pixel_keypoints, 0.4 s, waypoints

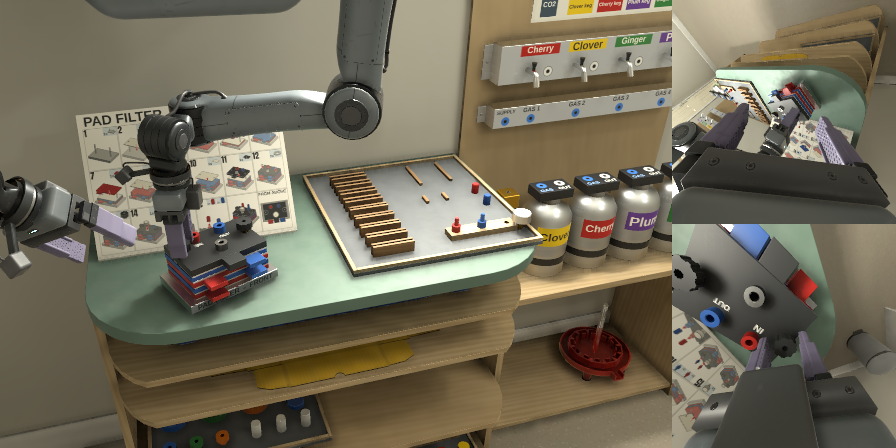R -281 36 1163, 1 86 51, -1 51 -86, 42. L -340 28 923, 50 38 78, -86 25 44, 94. Base. Camera 735, -1 -86 -51

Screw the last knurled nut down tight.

R337440500348523485345532516 L194478500 B500500500
